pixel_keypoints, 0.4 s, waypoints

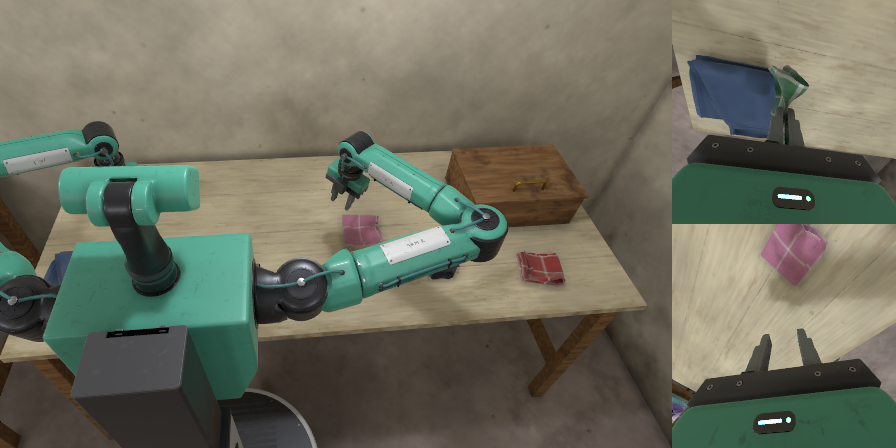R 15 -66 1316, -17 59 79, 80 55 -24, 39. L -573 -61 1258, -3 68 74, 99 -7 10, 4. Base. Camera 1169, 3 -67 -74

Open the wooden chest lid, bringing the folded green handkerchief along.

R512422500 L277416500295465499289466500 B503438502
